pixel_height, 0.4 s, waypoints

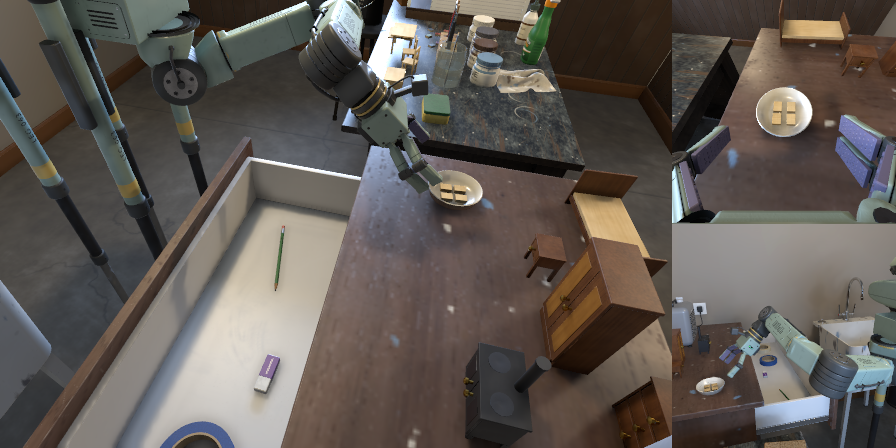R 179 412 551, 72 69 -6, -9 1 -100, 120. Camera 658, 3 72 69, 100 -4 0

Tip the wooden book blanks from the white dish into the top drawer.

R433161246500500499500
